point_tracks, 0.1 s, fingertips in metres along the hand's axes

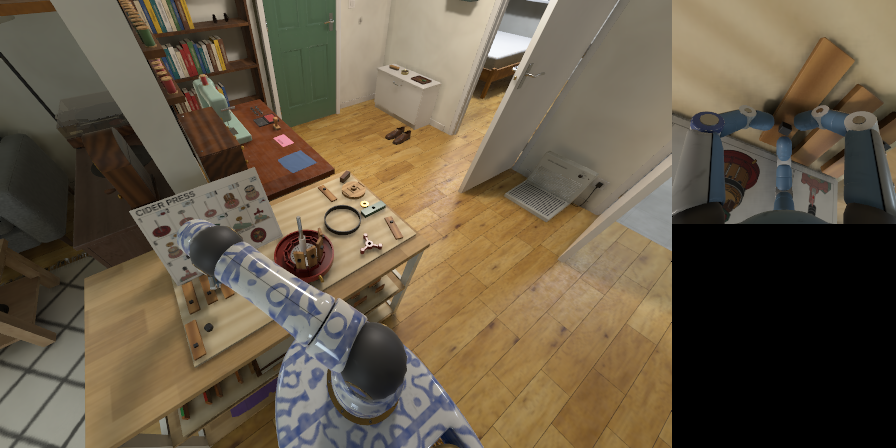R -423 198 931, -1 65 76, -82 43 -38, 26, tips 0 -21 132, 18 10 132, -18 10 132. Base. Camera 853, 0 -66 -75
0: (208.5, 258.8, 0.839)
1: (226.7, 273.3, 0.939)
2: (214.5, 279.6, 0.922)
3 thumb: (0.000, -0.021, 0.132)
4 index: (0.018, 0.010, 0.132)
5 middle: (-0.018, 0.010, 0.132)
base: (0.000, 0.000, 0.000)

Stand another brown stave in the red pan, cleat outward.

0: (208.7, 259.1, 0.841)
1: (225.6, 274.2, 0.939)
2: (216.0, 279.2, 0.925)
3 thumb: (0.000, -0.015, 0.132)
4 index: (0.014, 0.008, 0.132)
5 middle: (-0.014, 0.007, 0.132)
